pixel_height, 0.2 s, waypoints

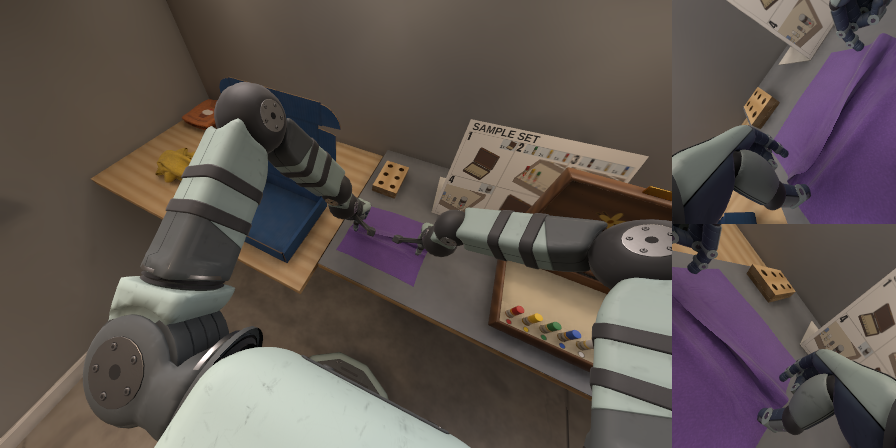R 251 616 352, -1 100 -1, 42 2 91, 27, tips 12 12 104, 13 66 106, 5 37 62, -9 34 55. L 78 616 433, -1 100 -1, -54 -1 -84, 27, tips 12 -12 105, 12 -67 106, 5 -37 62, -8 -34 55. Base. Head 24 55. Camera 649, 0 82 57, 100 0 0

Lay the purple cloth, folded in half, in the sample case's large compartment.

R418246023t500500500i500501501m500500500r500500500 L359223023500500500499t500500500i500500500m500500500r500500500 B500500500
